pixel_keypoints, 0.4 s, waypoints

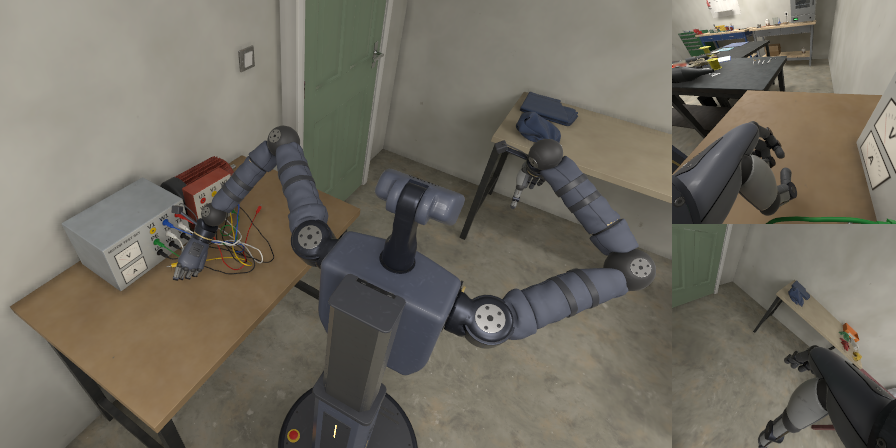R 520 -87 1189, -7 73 68, 49 -57 66, 96, tips 15 -12 123, 21 106 124, 4 106 125, -13 107 122, -28 104 102. L -496 152 1302, -55 60 58, 3 -68 73, 6, tips 18 -32 106, 18 -63 108, 6 -43 74, -10 -41 66, -21 -39 59. Base. Camera 1107, 7 -73 -68

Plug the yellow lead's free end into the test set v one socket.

R696401500t500500500 L356550508344575511342588505t500500500i500500500m500500500r500500499l500500500 B500500500
